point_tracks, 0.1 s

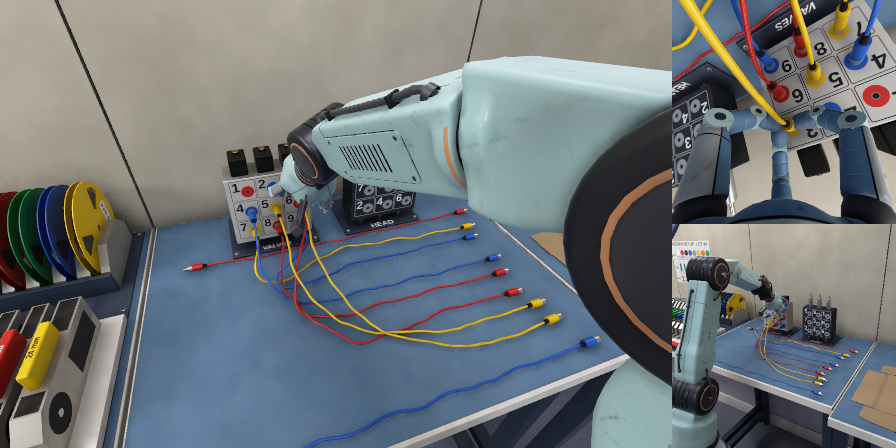R -67 -64 642, -23 13 97, -71 -70 -7, 7, tips 0 -10 128, 11 12 132, -8 -2 128. Base. Head -18 38. Camera 488, 0 -79 -62
0: (310.0, 172.9, 0.526)
1: (305.4, 195.0, 0.643)
2: (295.4, 185.2, 0.641)
3: (0.000, -0.010, 0.128)
4: (0.011, 0.012, 0.132)
5: (-0.008, -0.002, 0.128)
base: (0.000, 0.000, 0.000)
head: (-0.314, 0.664)

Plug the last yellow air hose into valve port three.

0: (312.6, 172.7, 0.528)
1: (307.3, 194.4, 0.644)
2: (298.7, 185.8, 0.643)
3: (0.000, 0.001, 0.120)
4: (-0.010, -0.004, 0.112)
5: (0.009, -0.008, 0.113)
